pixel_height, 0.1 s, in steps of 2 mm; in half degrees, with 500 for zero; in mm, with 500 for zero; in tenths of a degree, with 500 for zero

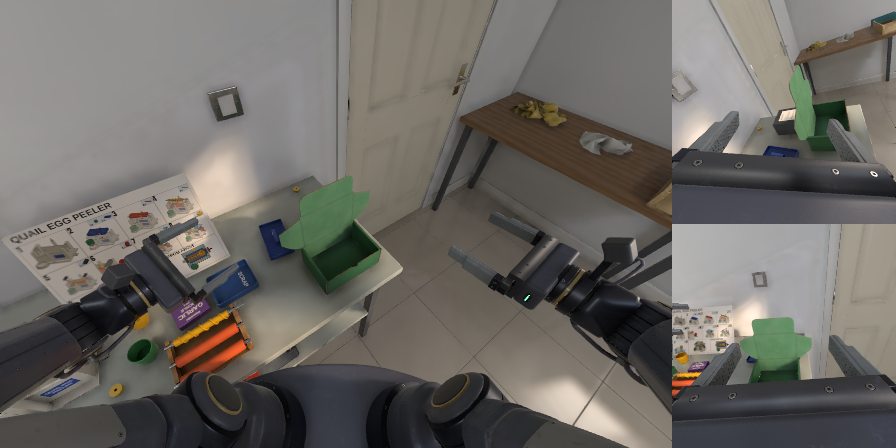R 243 352 270, -61 12 78, 79 0 62, 110. L -241 412 289, 58 18 80, 68 44 -59, 110. Base. Camera 1552, 0 77 64, 100 0 0

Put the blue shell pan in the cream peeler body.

R477235600 L209240564501500516500 B500500500
